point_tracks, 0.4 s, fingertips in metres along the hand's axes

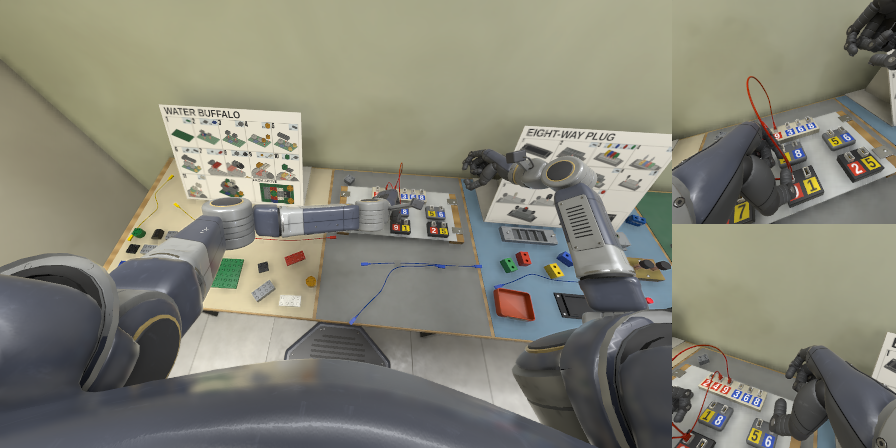R 368 -138 681, -47 31 83, 11 -91 40, 18, tips 17 24 107, 17 70 107, 6 44 74, -10 40 66, -22 39 60. L 199 -35 743, 49 43 76, -7 89 -46, 6, tips 17 -32 107, 18 -62 108, 6 -44 73, -10 -40 66, -22 -40 59. Base. Camera 730, 0 -49 -87
0: (506.0, 152.5, 0.581)
1: (462.3, 180.9, 0.673)
2: (460.9, 170.0, 0.688)
3 thumb: (0.017, 0.024, 0.107)
4 index: (0.017, 0.070, 0.107)
5 middle: (0.006, 0.044, 0.074)
6 ring: (-0.010, 0.040, 0.066)
7 little: (-0.022, 0.039, 0.060)
10: (385.6, 192.0, 0.651)
11: (398.0, 215.7, 0.737)
12: (397.5, 208.5, 0.749)
13 thumb: (0.017, -0.032, 0.107)
14 index: (0.018, -0.062, 0.108)
15 middle: (0.006, -0.044, 0.073)
16 ring: (-0.010, -0.040, 0.066)
17 little: (-0.022, -0.040, 0.059)
base: (0.000, 0.000, 0.000)

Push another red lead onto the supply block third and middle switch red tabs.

0: (505.9, 152.6, 0.581)
1: (462.2, 181.0, 0.673)
2: (460.8, 170.1, 0.688)
3 thumb: (0.017, 0.024, 0.106)
4 index: (0.016, 0.070, 0.107)
6 ring: (-0.010, 0.040, 0.065)
7 little: (-0.021, 0.039, 0.059)
10: (386.8, 177.9, 0.595)
11: (400.9, 208.6, 0.674)
12: (399.9, 194.4, 0.697)
13 thumb: (0.015, -0.017, 0.107)
14 index: (0.016, -0.078, 0.108)
15 middle: (0.006, -0.044, 0.074)
16 ring: (-0.010, -0.040, 0.067)
17 little: (-0.021, -0.039, 0.060)
